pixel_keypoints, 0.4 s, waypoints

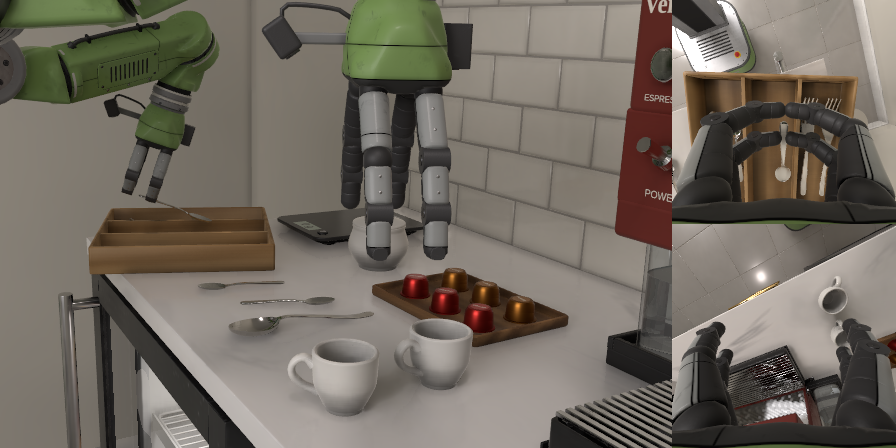R 38 -8 573, -2 97 24, -10 -24 97, 126, tips 18 -74 147, 18 74 147, -18 74 147, -18 -74 147. L -308 -40 1234, -34 92 18, -15 -24 96, 0, tips 18 7 130, 18 -6 130, -18 -10 130, -18 10 130. Camera 340, 2 -97 -24

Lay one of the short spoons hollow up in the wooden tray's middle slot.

R557229500 L328370504307475504306479504t500500500i500501499m500503499r500497499
